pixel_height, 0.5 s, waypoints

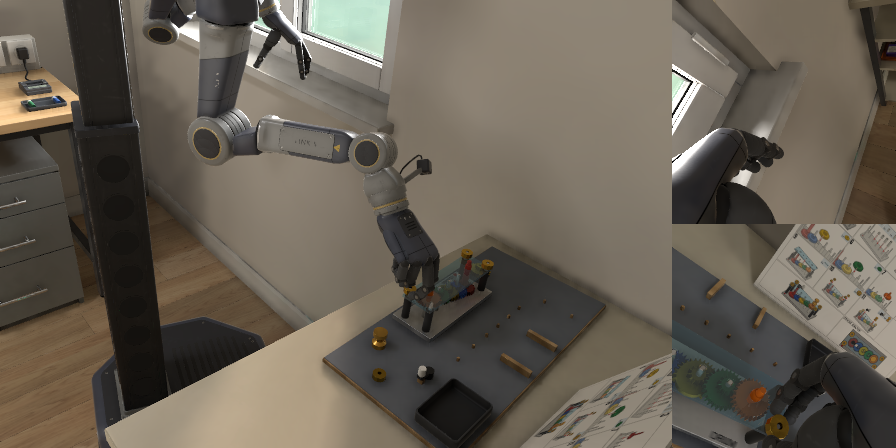R 173 582 757, 0 100 0, 63 0 -78, 17, tips 17 31 124, 23 63 125, 6 63 125, -10 40 61, -22 40 55. L -107 419 1399, -17 98 -1, -98 -17 -7, 96, tips 15 12 123, 21 -106 124, 4 -106 125, -13 -107 122, -28 -104 102. Base. Camera 671, 4 53 85, 100 -8 0

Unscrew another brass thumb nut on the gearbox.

R410284091500614500504t499499500i500502500m500502500r500500502l501500502 L280068253 B500500500
